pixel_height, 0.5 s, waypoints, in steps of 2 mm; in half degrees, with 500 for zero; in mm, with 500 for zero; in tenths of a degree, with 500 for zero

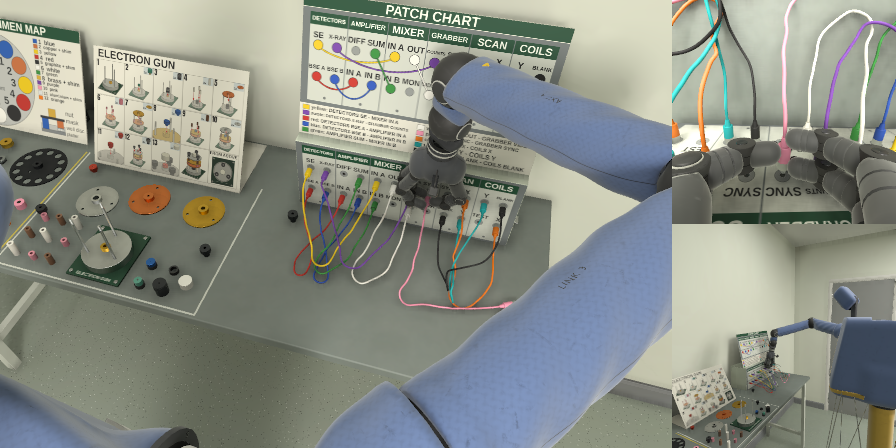R 198 864 816, -1 99 17, -95 -6 29, 5, tips 0 -15 159, 15 11 160, -15 14 161. Base. Camera 1843, 0 75 66, 100 0 0

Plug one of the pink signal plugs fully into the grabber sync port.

R428194491500500500495t500504497i500496498m500495497 B500500500
